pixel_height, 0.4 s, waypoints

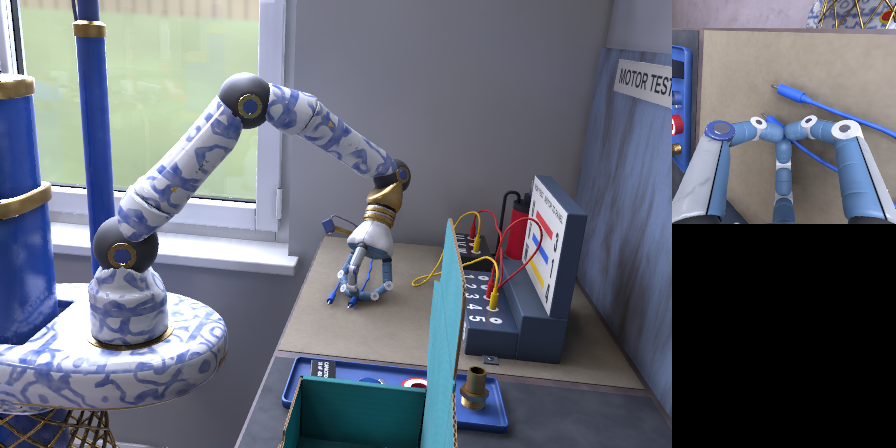R 62 487 1056, -25 82 -52, 36 58 73, 6, tips 0 -10 131, 9 4 132, -11 6 132. Base. Camera 496, 2 31 95, 100 -6 0

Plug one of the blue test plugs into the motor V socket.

R355282039500500500494t500502499i493497496m505498496 B500500500
